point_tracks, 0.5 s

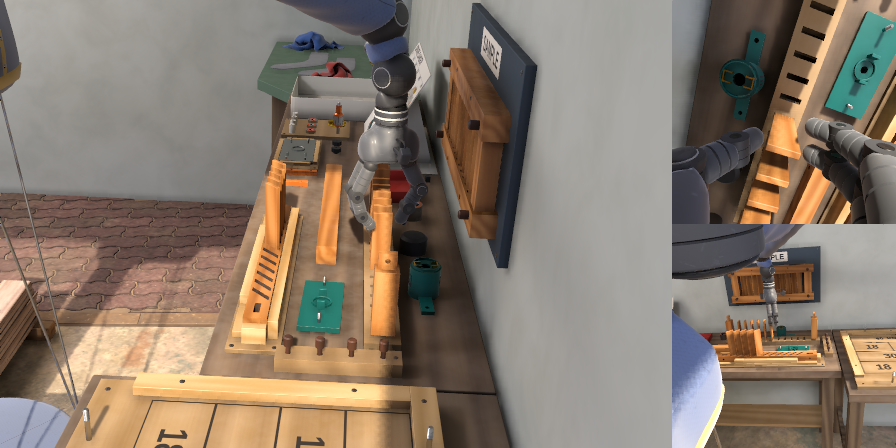R 90 -17 1450, -4 91 41, -97 6 -22, 42, tips 0 -33 176, 15 31 178, -15 32 178. Base. Camera 698, 4 -91 -41
0: (387.5, 152.7, 1.400)
1: (399.3, 213.0, 1.457)
2: (367.4, 215.1, 1.443)
3: (0.000, -0.033, 0.176)
4: (0.015, 0.031, 0.178)
5: (-0.015, 0.032, 0.178)
base: (0.000, 0.000, 0.000)

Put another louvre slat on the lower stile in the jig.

0: (387.3, 154.4, 1.403)
1: (395.1, 214.8, 1.458)
2: (371.3, 216.4, 1.447)
3: (0.000, -0.026, 0.176)
4: (0.015, 0.024, 0.178)
5: (-0.015, 0.022, 0.178)
